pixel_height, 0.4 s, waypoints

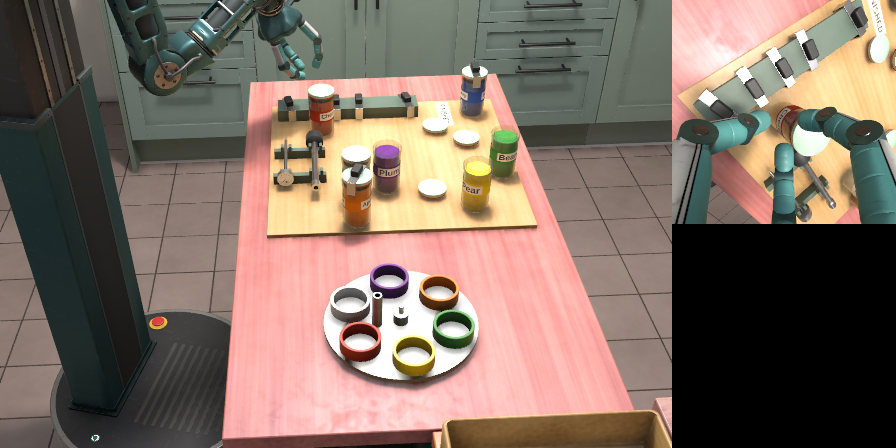R -80 816 1591, 43 90 3, 50 -22 -84, 29, tips 0 -23 152, 20 11 153, -20 11 153. Base. Camera 962, -1 61 79, 100 2 0

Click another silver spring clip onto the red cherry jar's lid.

R287071117505533548499t500500500i500500500m500500500 B500500500
